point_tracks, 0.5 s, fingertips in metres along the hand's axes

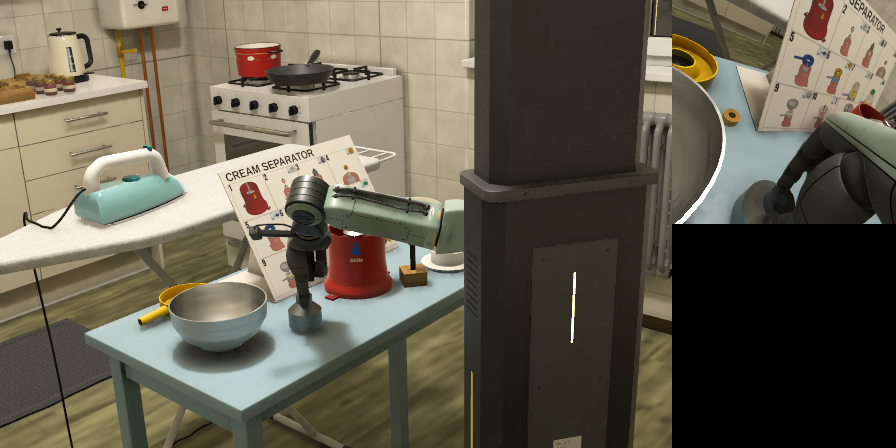R -63 139 1648, 5 95 32, -5 -31 95, 14, tips 20 33 148, 20 79 150, 8 53 85, -13 48 75. Base. Camera 723, -5 -95 -32
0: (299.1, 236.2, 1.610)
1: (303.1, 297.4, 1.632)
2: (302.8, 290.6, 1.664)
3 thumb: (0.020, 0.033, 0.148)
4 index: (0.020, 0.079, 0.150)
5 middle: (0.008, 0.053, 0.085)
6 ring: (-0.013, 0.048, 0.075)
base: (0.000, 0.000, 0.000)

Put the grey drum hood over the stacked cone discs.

0: (307.5, 189.7, 1.618)
1: (312.1, 250.0, 1.646)
2: (310.2, 246.6, 1.665)
3 thumb: (0.020, 0.045, 0.146)
4 index: (0.022, 0.067, 0.147)
5 middle: (0.008, 0.053, 0.077)
6 ring: (-0.013, 0.050, 0.069)
